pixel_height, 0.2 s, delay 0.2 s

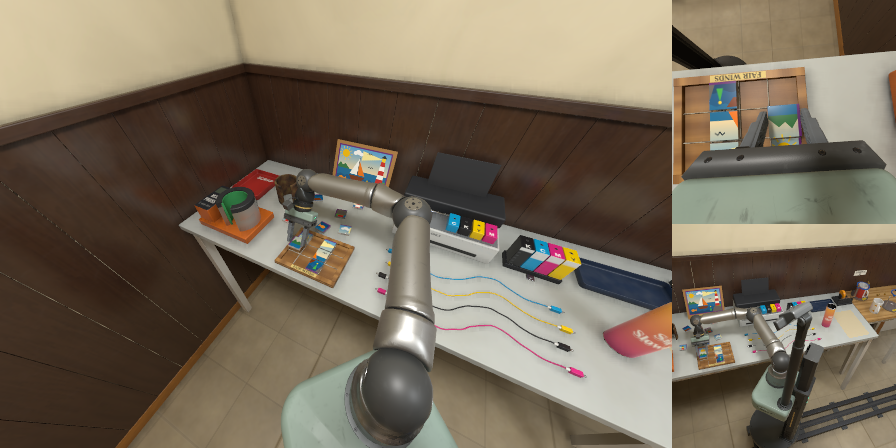R -146 628 539, -22 86 -46, -90 0 43, 47. Base. Head -21 45. Camera 678, 0 71 71, 100 0 0

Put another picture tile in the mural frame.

R296241044500500500491 B500500500
